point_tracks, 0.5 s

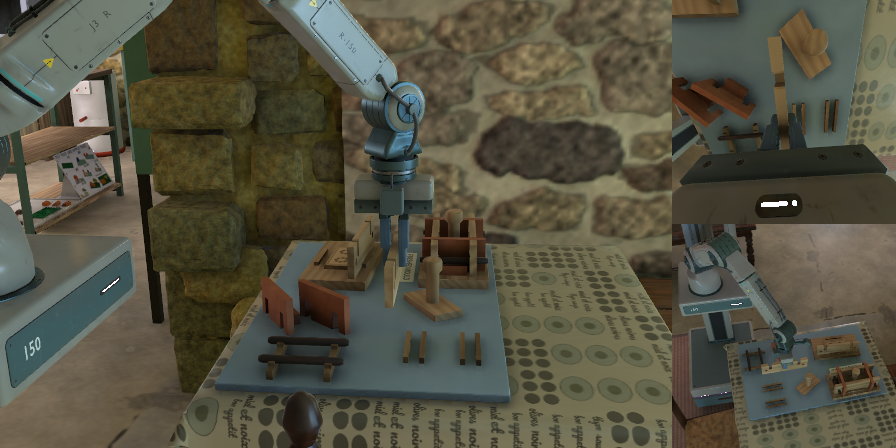R 87 49 1158, 3 96 29, 99 2 -16, 11. Camera 1249, -3 -96 -29
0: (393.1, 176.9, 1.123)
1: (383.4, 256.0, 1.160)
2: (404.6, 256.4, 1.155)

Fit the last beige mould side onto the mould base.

0: (359.8, 151.7, 1.231)
1: (355.4, 224.7, 1.268)
2: (367.9, 225.0, 1.264)
